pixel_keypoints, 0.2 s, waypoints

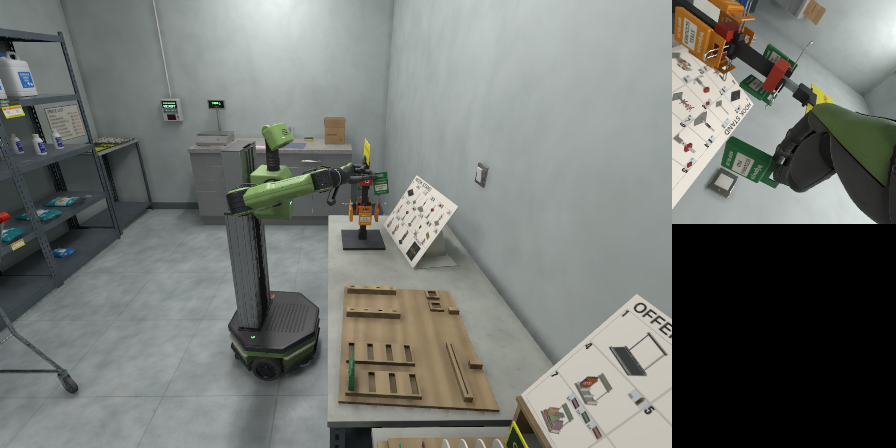R 138 -180 1261, 100 -1 7, -7 -43 90, 0, tips 14 38 124, 24 52 125, 7 51 125, -10 43 56. Base. Camera 1579, 1 -91 -42

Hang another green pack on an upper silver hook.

R501428516532433528531431527t499509497i499498499m499493497r500500500 B500500500
